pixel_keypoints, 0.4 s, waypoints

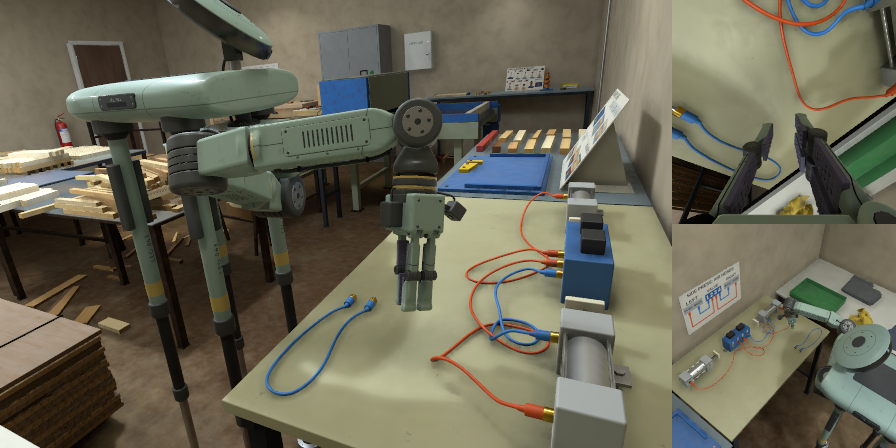R 108 104 628, -4 100 4, 35 5 -94, 27. Base. Camera 1255, -9 -94 -33

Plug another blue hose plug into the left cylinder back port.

R532469567523572590546582614 B500500500
